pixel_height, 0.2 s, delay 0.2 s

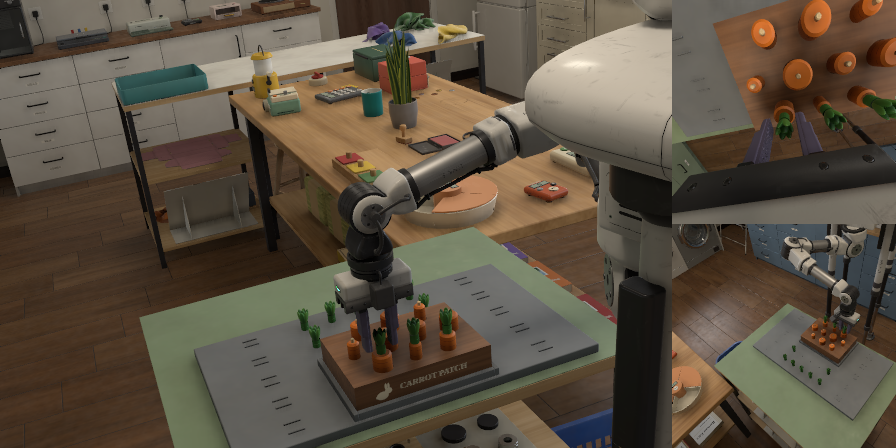R -11 657 1055, 0 100 -1, 94 0 34, 32. Base. Camera 784, -5 39 92, 99 12 0

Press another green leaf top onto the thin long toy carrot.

R377327148 B500500500
